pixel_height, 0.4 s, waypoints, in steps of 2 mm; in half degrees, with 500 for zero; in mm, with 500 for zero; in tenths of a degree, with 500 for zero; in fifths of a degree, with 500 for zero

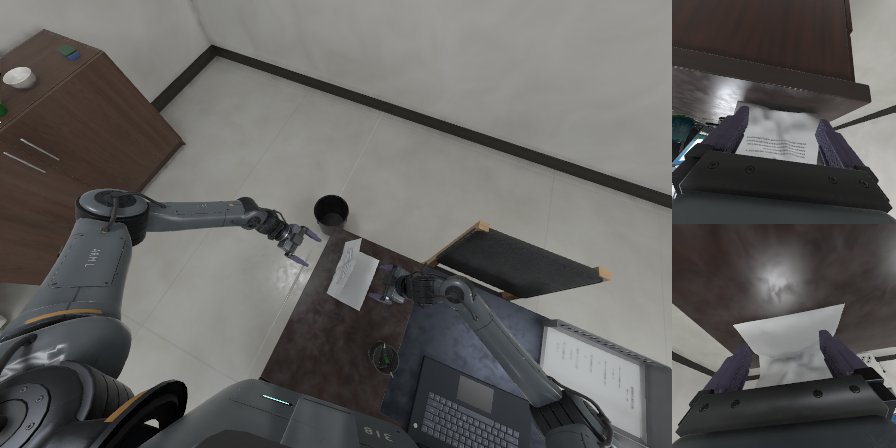R 152 813 96, -43 88 20, -43 0 -90, 94. L -94 822 209, 64 71 -30, 43 0 90, 94. Base. Head 15 69. Camera 1657, 0 93 36, 100 0 0

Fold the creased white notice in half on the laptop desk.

R369281405500500500500 L310250417 E500500
